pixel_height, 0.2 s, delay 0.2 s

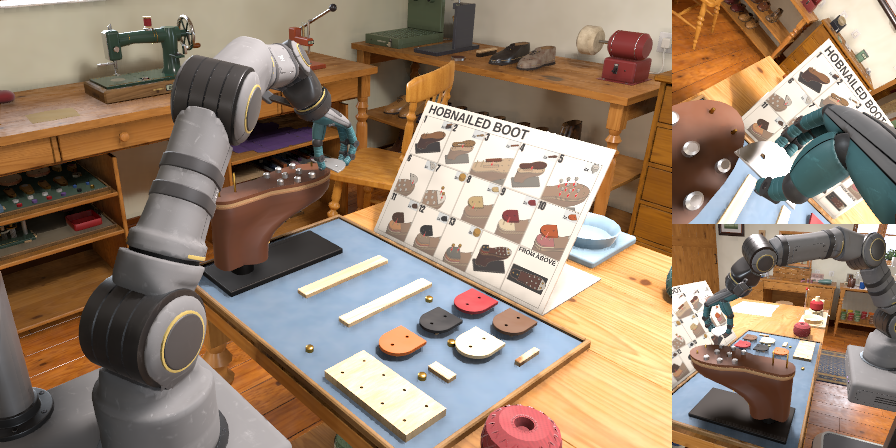R -8 394 1087, 0 100 -1, 77 1 64, 36, tips 13 14 105, 18 63 105, 3 63 105. Base. Camera 609, 0 43 90, 100 1 0

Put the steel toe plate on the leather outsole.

R317154204501500500485t501513498i500492499m500495499 B500500500
